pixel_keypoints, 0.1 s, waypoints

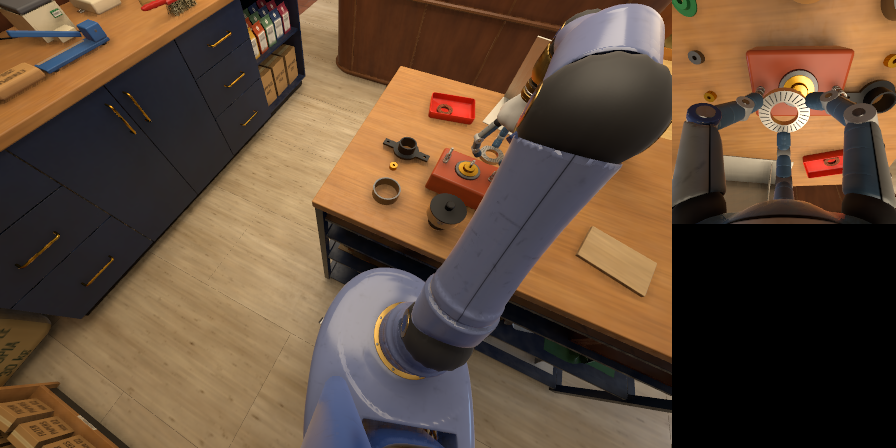R 396 -180 619, 0 48 88, -48 -77 42, 52, tips 0 -34 146, 30 17 146, -29 16 146. Base. Head 8 62. Camera 627, 0 -47 -88

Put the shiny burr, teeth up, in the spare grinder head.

R671334545651404544636382533t500516495i480488492m518490493 B500500500 E499500
